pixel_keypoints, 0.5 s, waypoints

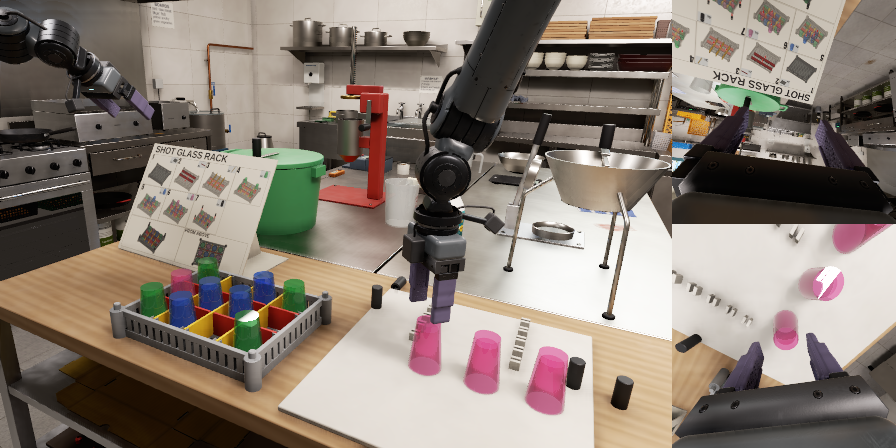R 145 125 718, -2 95 31, 30 30 -90, 61. L -477 -262 1066, 28 40 87, -92 -14 36, 94. Base. Camera 1307, 3 -95 -31

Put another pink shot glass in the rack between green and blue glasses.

R596552517577637515602676517 L257278500 B500500500
